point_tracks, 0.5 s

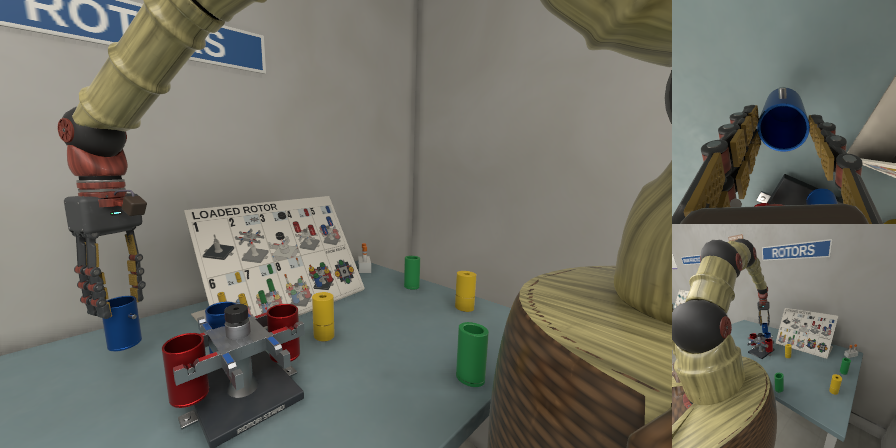R -382 128 531, 1 98 18, 38 -17 91, 51. Base. Camera 349, -2 -98 -18
0: (107.5, 228.9, 0.510)
1: (95.0, 304.3, 0.499)
2: (136.9, 288.7, 0.563)
base: (0.000, 0.000, 0.000)

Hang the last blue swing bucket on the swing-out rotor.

0: (126.0, 189.7, 0.433)
1: (121.3, 277.9, 0.421)
2: (151.2, 263.4, 0.486)
